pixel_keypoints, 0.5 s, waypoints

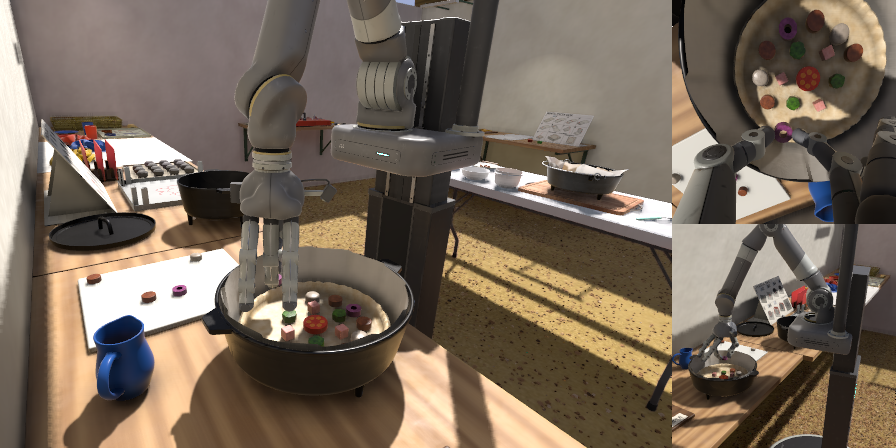R -107 79 644, -4 94 32, 9 33 -94, 22, tips 0 -25 176, 30 121 161, 0 21 178, -30 117 163. Base. Camera 439, 5 -93 -35

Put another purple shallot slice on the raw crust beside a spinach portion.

R436521533438608521436621542t500503500i500501499m500498500r500501500
